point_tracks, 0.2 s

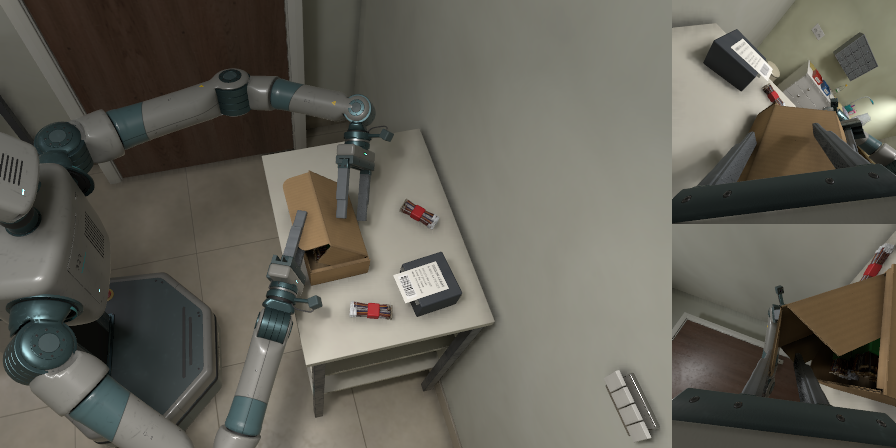R -76 -9 1296, 23 -90 38, 18 42 89, 37. L 40 -23 1353, -7 100 -1, -46 -4 -89, 104. Base. Camera 1296, 3 -48 -88
0: (289.3, 266.2, 1.250)
1: (299.8, 214.0, 1.271)
2: (305.5, 224.4, 1.321)
10: (354.6, 165.6, 1.355)
11: (339.7, 212.3, 1.298)
12: (361.5, 215.3, 1.409)
base: (0.000, 0.000, 0.000)

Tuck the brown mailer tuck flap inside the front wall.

0: (287.5, 264.9, 1.246)
1: (301.3, 214.1, 1.276)
2: (302.1, 226.4, 1.329)
10: (353.7, 166.8, 1.356)
11: (338.3, 213.7, 1.300)
12: (360.8, 216.4, 1.410)
